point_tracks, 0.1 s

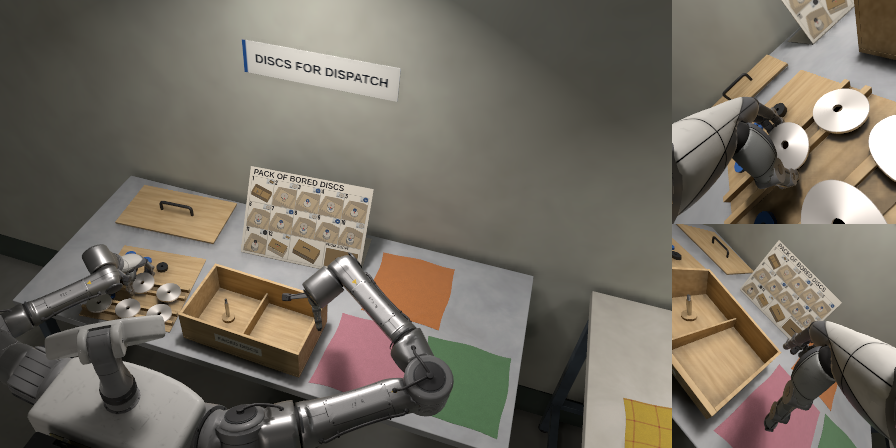R -50 226 1676, -2 73 68, 3 -68 73, 104, tips 9 -10 133, 25 112 135, 6 113 135, -11 113 131. L -629 194 2000, -2 74 68, -41 61 -67, 57, tips 13 -14 134, 26 -91 135, 6 -83 134, -11 -44 64. Base. Camera 1539, 2 -73 -68
0: (316.4, 276.8, 1.595)
1: (315.3, 325.1, 1.631)
2: (317.6, 289.4, 1.722)
3: (0.009, -0.010, 0.133)
4: (0.025, 0.112, 0.135)
5: (0.006, 0.113, 0.135)
6: (-0.011, 0.113, 0.131)
10: (132.1, 257.1, 1.918)
11: (132.0, 291.3, 1.974)
12: (147.0, 275.2, 2.026)
13: (0.013, -0.014, 0.134)
14: (0.026, -0.091, 0.135)
15: (0.006, -0.083, 0.134)
16: (-0.011, -0.044, 0.064)
base: (0.000, 0.000, 0.000)

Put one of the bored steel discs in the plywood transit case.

0: (316.5, 276.8, 1.595)
1: (315.3, 325.1, 1.631)
2: (317.6, 289.4, 1.722)
10: (132.1, 257.0, 1.918)
11: (133.3, 289.8, 1.978)
12: (145.7, 276.4, 2.021)
13: (0.011, -0.018, 0.133)
14: (0.026, -0.087, 0.135)
15: (0.006, -0.086, 0.134)
16: (-0.011, -0.045, 0.062)
